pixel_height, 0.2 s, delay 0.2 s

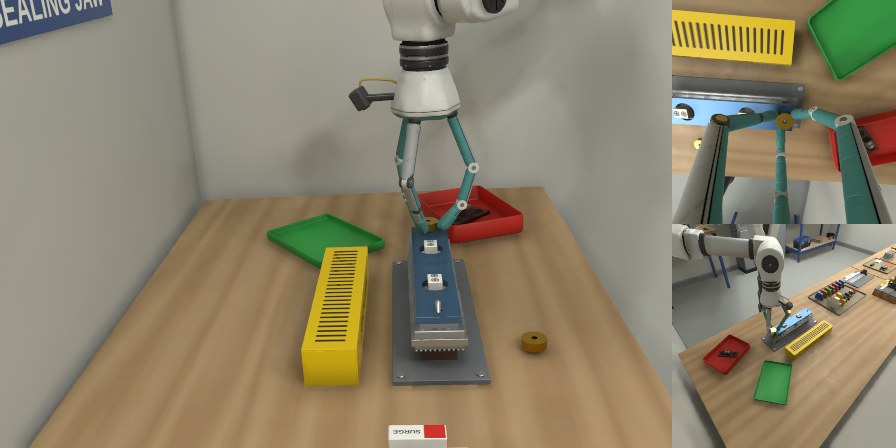R 99 350 890, 0 100 -1, 51 0 86, 23, tips 0 -17 199, 17 9 199, -17 3 199. Base. Camera 429, -2 36 93, 100 7 0

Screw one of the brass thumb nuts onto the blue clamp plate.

R435206106500454500506t500495500i503502500m496502500 B500500500
